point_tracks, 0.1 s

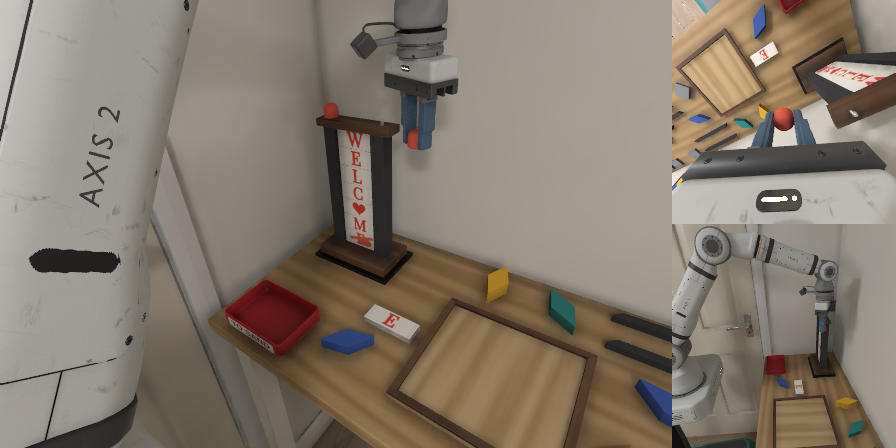R 127 -135 587, 8 84 54, -46 -45 77, 27. Base. Camera 526, -8 -84 -54
0: (418.7, 54.2, 0.523)
1: (425.6, 141.2, 0.569)
2: (406.8, 133.0, 0.605)
base: (0.000, 0.000, 0.000)

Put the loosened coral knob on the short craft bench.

0: (430.0, 76.4, 0.527)
1: (429.3, 158.3, 0.584)
2: (423.0, 153.9, 0.600)
